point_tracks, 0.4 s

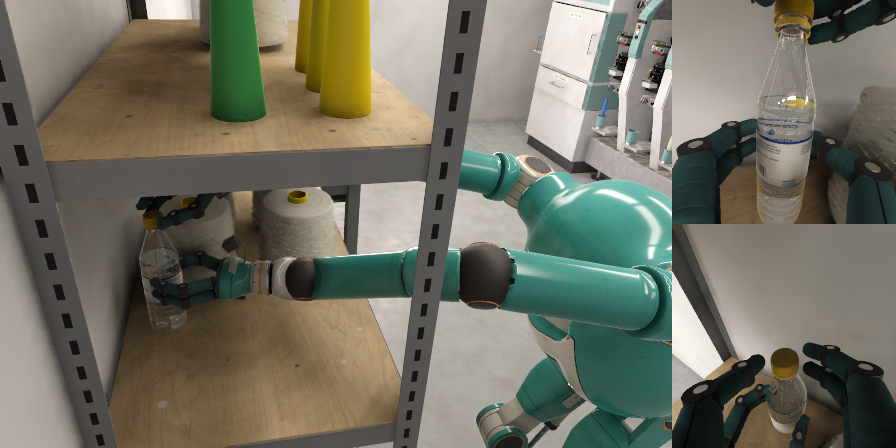R -285 -16 838, -69 60 -40, -69 -38 62, 40, tips 0 -29 146, 12 28 147, -12 28 147. L -287 88 889, -100 -3 -1, 1 -50 87, 51, tips 0 34 145, 12 -33 146, -12 -34 146. Camera 615, 3 -87 -48
0: (215.5, 171.1, 0.886)
1: (165.8, 220.1, 0.819)
2: (147.8, 206.4, 0.856)
3: (0.000, -0.029, 0.146)
4: (0.012, 0.028, 0.147)
5: (-0.012, 0.028, 0.147)
10: (236.6, 276.7, 0.890)
11: (171.6, 262.9, 0.920)
12: (159.5, 287.5, 0.858)
13: (0.000, 0.034, 0.145)
14: (0.012, -0.033, 0.146)
15: (-0.012, -0.034, 0.146)

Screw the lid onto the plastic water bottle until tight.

0: (216.4, 173.0, 0.884)
1: (161.1, 218.2, 0.828)
2: (152.5, 211.2, 0.847)
3: (0.000, -0.009, 0.140)
4: (0.012, 0.012, 0.143)
5: (-0.012, 0.011, 0.142)
10: (236.4, 277.7, 0.890)
11: (170.2, 266.4, 0.914)
12: (160.8, 285.9, 0.865)
13: (0.000, 0.017, 0.141)
14: (0.012, -0.021, 0.144)
15: (-0.012, -0.021, 0.144)
